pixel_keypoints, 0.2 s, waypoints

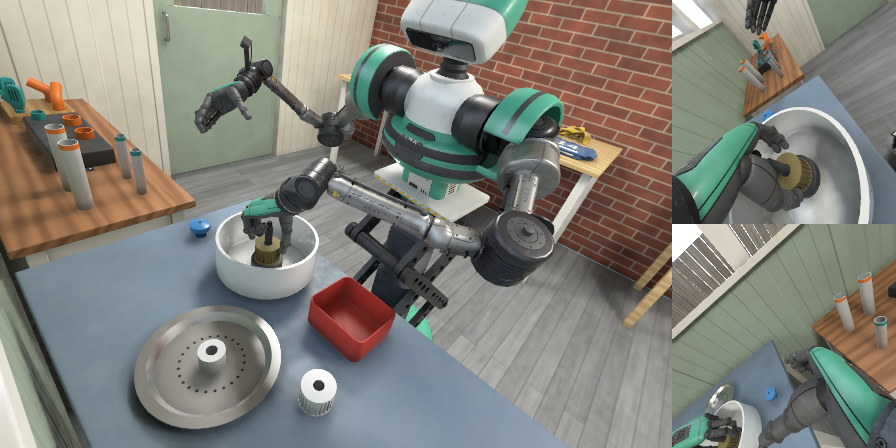R -280 -262 877, 21 84 -49, -98 17 -13, 96, tips 15 -12 123, 21 106 124, 4 106 125, -13 107 122, -28 104 102. L -143 34 745, -17 82 55, 82 43 -39, 61, tips 15 -8 124, 24 -82 125, 6 -86 126, -10 -40 66, -21 -39 60. Camera 533, 16 -82 -55

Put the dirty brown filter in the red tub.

L436453507444537507419515503t500497500i500505500m500505500r500500500l500499499
